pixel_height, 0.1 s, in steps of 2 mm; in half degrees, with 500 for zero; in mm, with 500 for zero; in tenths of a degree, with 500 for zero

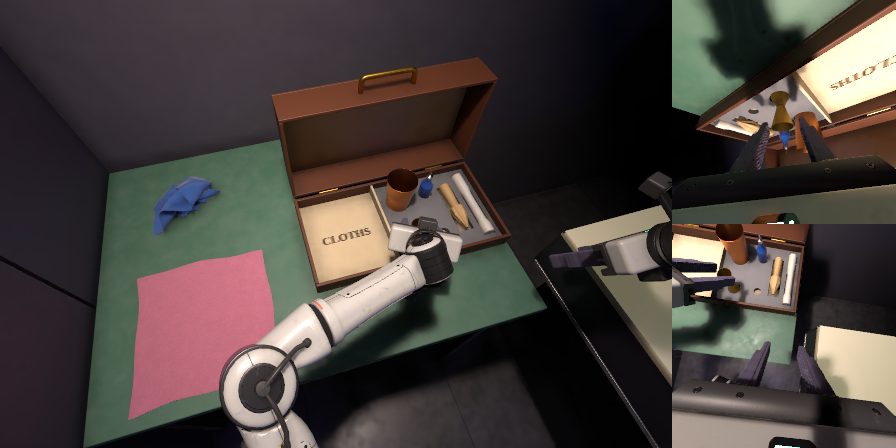R 430 563 277, -10 93 36, 96 0 27, 50. L 187 667 407, 17 71 68, -97 1 23, 55. Base. Camera 1584, 0 85 53, 100 1 0

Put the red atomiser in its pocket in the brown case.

R571256510 L410234468490488486500
